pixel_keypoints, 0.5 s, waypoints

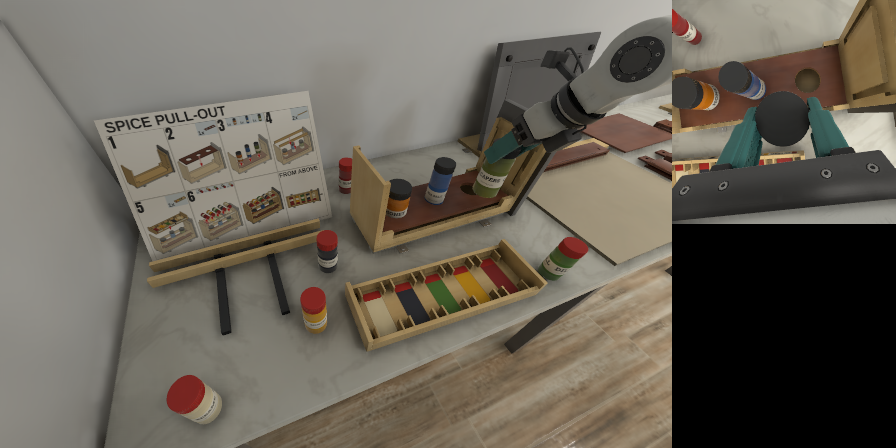R 328 -140 532, -19 25 95, 93 -26 26, 49. Base. Head -20 46. Camera 501, 0 -69 -72

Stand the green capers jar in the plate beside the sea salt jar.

R693338674640388654663384633 B500500500 E500500
